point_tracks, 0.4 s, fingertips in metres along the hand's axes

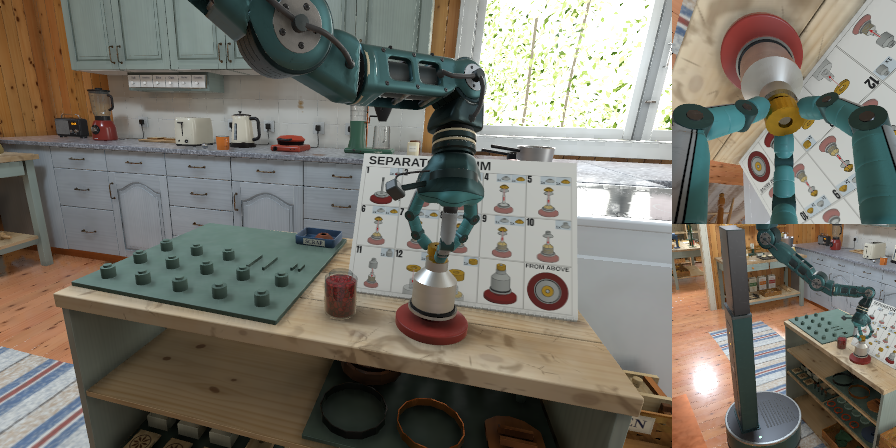R 166 37 594, 2 85 52, 15 -52 84, 26, tips 0 -22 150, 19 11 150, -18 10 150. Base. Camera 340, 3 -96 -28
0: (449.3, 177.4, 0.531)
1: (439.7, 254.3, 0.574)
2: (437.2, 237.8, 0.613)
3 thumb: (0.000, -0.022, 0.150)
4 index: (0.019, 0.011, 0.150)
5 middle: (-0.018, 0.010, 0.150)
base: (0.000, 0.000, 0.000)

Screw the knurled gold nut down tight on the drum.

0: (428.9, 174.5, 0.548)
1: (429.6, 248.9, 0.589)
2: (444.6, 241.5, 0.600)
3 thumb: (0.000, 0.002, 0.137)
4 index: (-0.011, -0.007, 0.129)
5 middle: (0.010, -0.006, 0.130)
